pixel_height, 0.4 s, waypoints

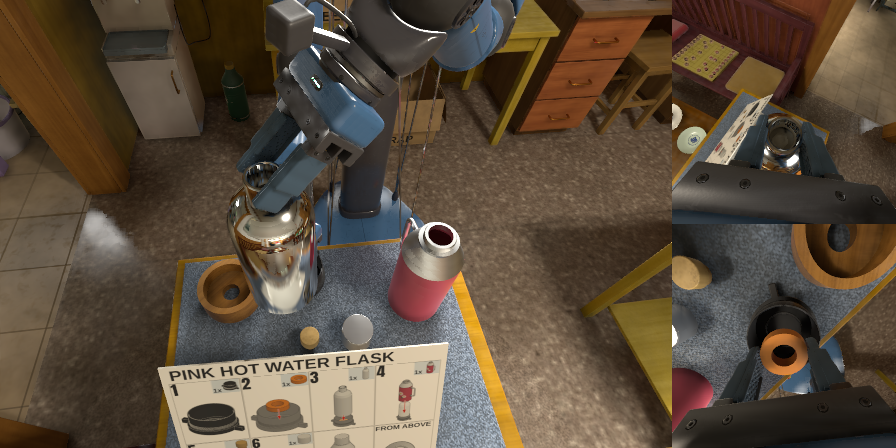R -64 695 406, 0 100 0, -84 0 54, 54. L -65 285 251, -64 70 -31, -43 0 90, 39. Base. Camera 797, 2 82 58, 100 -2 0

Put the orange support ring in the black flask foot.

R296259087500500500496 L261180513500500500496 B500500500
